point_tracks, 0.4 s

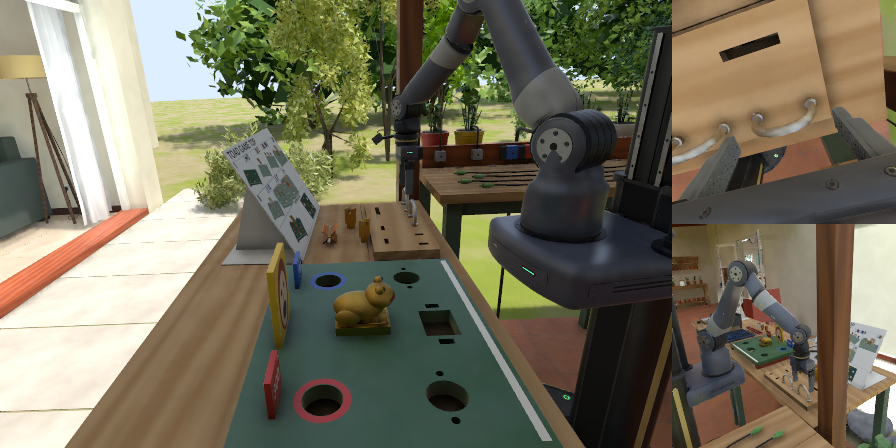R 206 -114 1164, 5 94 35, 1 -35 94, 97. Base. Camera 393, -5 -94 -34
0: (405.4, 143.4, 1.122)
1: (408.1, 189.7, 1.109)
2: (401.7, 179.6, 1.219)
base: (0.000, 0.000, 0.000)

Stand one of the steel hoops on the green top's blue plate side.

0: (405.1, 159.6, 1.139)
1: (407.9, 205.2, 1.126)
2: (401.7, 194.3, 1.234)
